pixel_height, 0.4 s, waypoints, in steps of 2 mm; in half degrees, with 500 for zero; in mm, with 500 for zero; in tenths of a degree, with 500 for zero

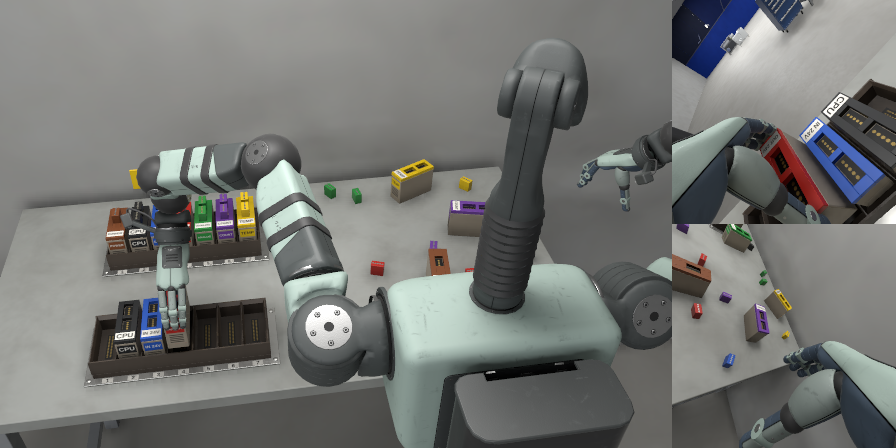R 517 802 1043, 0 100 0, -61 0 79, 81, tips 13 -10 103, 18 89 104, 3 90 105, -11 90 102. L -304 903 850, -5 100 -2, -14 1 99, 81, tips 13 15 101, 18 -95 101, 3 -93 104, -10 -93 101. Base. Camera 1873, 0 64 77, 100 0 0

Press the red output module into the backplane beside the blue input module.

R603193536500500500500 L173312472501499498500t497476504i500518505m500513501r500510503 B500500500
